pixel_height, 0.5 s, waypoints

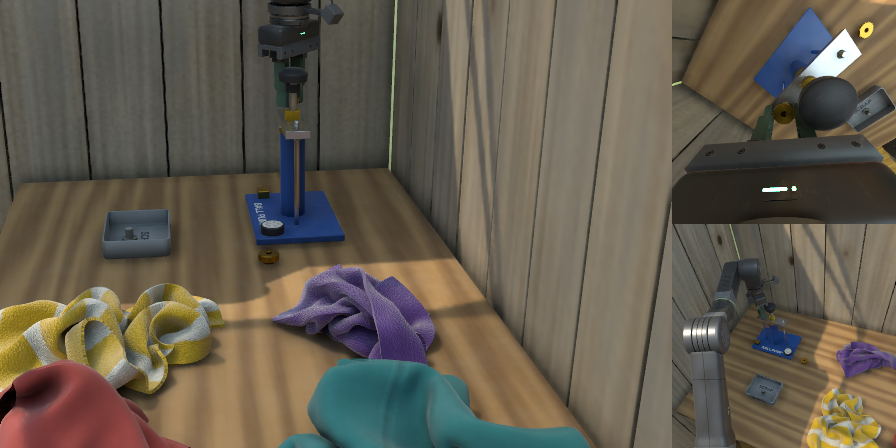R -69 377 1521, 0 100 0, -53 0 -85, 29. Base. Camera 575, 1 37 93, 100 -2 0

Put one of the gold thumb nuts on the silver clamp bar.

R288096198500500501493 B500500500
